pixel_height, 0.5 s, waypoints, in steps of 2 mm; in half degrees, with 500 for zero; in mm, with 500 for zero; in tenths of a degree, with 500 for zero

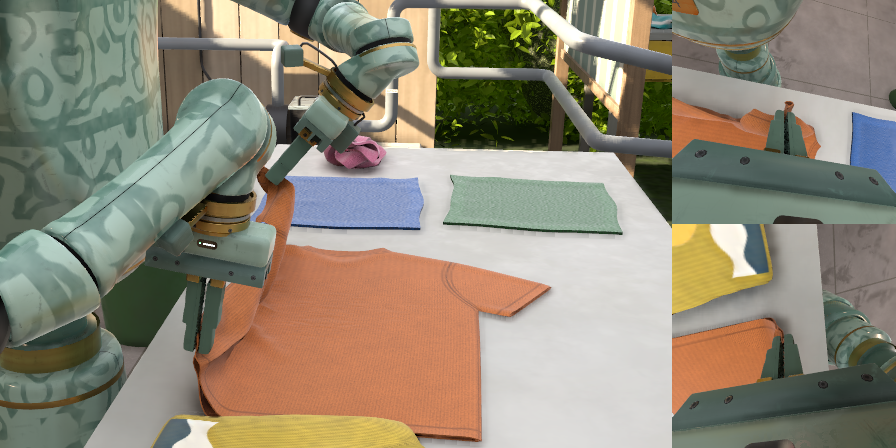R -131 391 790, -17 99 0, -98 -17 10, 4. L -75 321 1128, -64 76 7, 12 1 99, 3. Base. Camera 1269, 0 33 94, 100 0 0

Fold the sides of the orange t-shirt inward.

R206338439500500504502 L287174472500500503498
